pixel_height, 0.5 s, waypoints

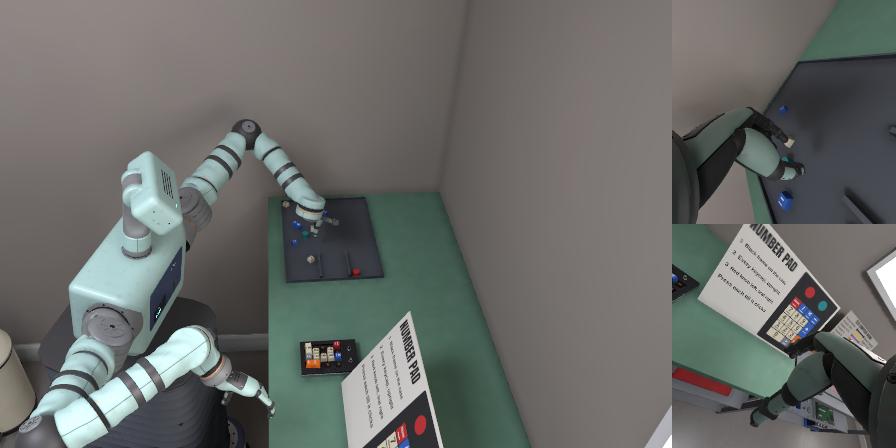R -150 1107 751, 0 100 0, 98 0 -21, 81, tips 13 -10 103, 18 89 104, 3 90 105. L -24 1272 1521, -3 100 5, -11 4 -99, 22, tips 12 -15 105, 12 -63 105, 6 -36 62. Camera 1331, 2 63 77, 100 -3 0

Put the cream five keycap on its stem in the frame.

R247405224t500500500 L313216056501478496501t500500500m500500500
